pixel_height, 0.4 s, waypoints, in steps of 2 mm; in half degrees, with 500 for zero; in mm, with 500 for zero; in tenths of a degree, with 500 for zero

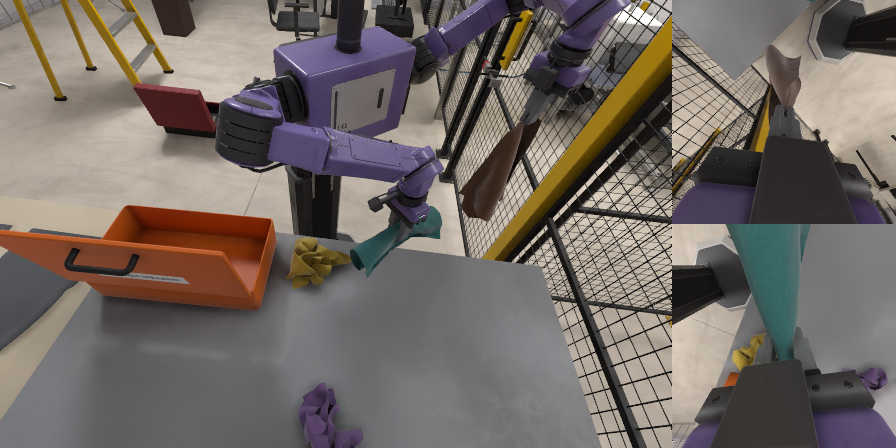R 186 615 473, 0 100 0, 54 0 -84, 27. L 456 375 624, 0 100 0, -54 0 84, 2. Base. Camera 1657, 4 78 62, 100 -4 0

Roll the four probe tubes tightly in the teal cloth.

R397230521500500500494 L529116641501500499498 B500500508
